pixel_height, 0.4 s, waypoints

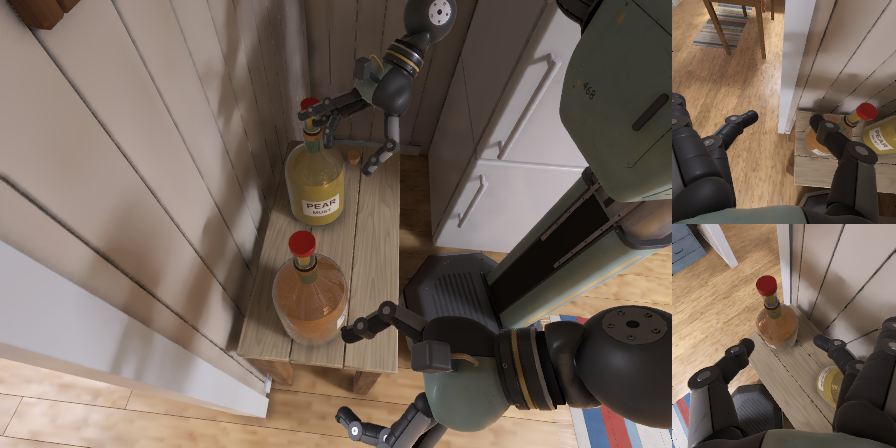R 25 429 410, -49 69 -53, -73 0 68, 69, tips 0 -45 145, 23 103 129, 0 42 147, -23 101 131. L 19 382 57, -82 57 6, 7 0 100, 60, tips 0 40 145, 23 -102 129, 0 -38 146, -23 -103 129. Base. Camera 888, 0 85 53, 100 0 0

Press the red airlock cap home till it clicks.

done
